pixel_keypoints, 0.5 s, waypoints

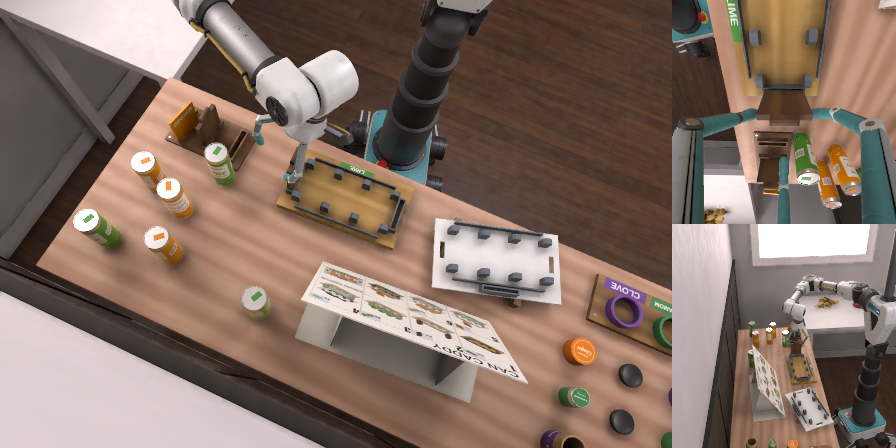R -109 -149 965, -33 24 91, -74 53 -40, 88, tips 0 -48 199, 42 25 199, -47 27 199. Base. Camera 991, 7 -34 -94

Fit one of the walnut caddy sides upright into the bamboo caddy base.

R462364517467383514430416517t500502500i497498500m500500500 B500500500
